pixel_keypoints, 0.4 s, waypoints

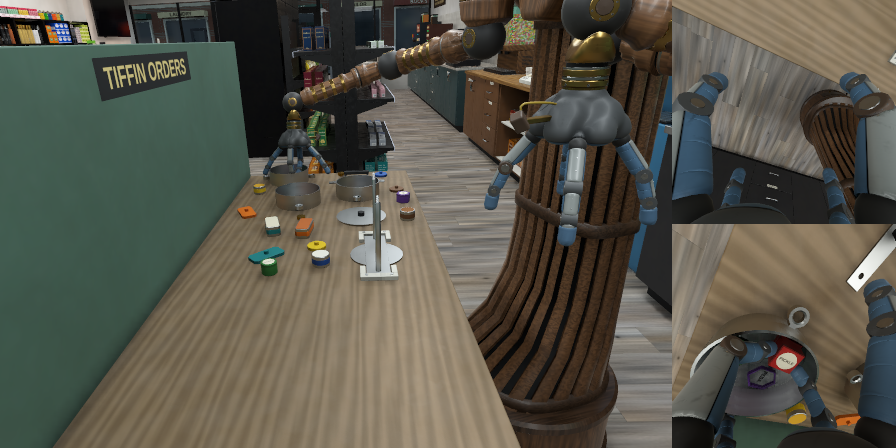R -163 -207 1854, 3 98 19, -23 19 -95, 36, tips 0 -27 180, 134 0 167, 0 28 179, -134 0 167. L 359 -27 707, 5 92 38, -91 -11 39, 195, tips 0 110 179, 110 0 179, 0 -110 179, -110 0 179. Base. Camera 537, -5 -93 -38

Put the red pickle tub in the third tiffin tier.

R458379500462423503457424497t500497500i500500500m500504500r500500500 L738359500655464500807484500 B500500500
